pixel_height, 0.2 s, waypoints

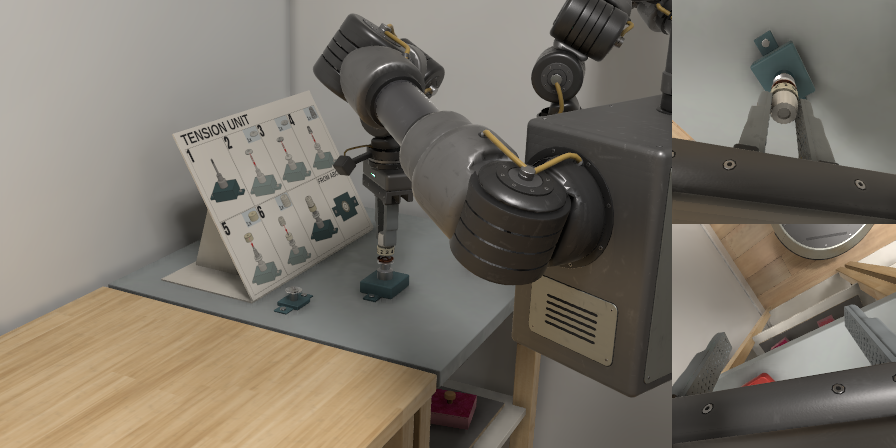R 346 447 1336, 14 99 -2, -73 9 -67, 110. L 87 539 1489, 0 100 0, -32 0 95, 24. Camera 637, 0 33 94, 100 -1 0

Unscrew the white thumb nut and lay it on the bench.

R567212191 L385234098500442500476
